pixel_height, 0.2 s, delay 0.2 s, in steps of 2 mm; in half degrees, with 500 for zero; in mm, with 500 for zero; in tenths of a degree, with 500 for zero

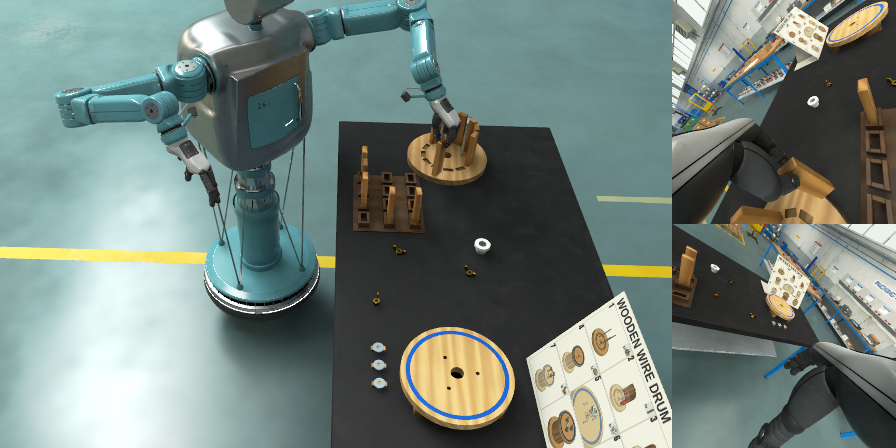R -312 1054 1213, 0 100 0, 69 0 -72, 96, tips 15 -12 123, 21 106 124, 4 106 125. L 346 1135 1534, 0 100 0, -75 0 66, 3, tips 15 -33 124, 16 -58 125, 7 -45 63. Base. Camera 2157, 2 69 72, 100 -2 0

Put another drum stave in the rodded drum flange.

R201187551500500500500 L462134509500534500497t502487496i502514495m500500499 B500500500
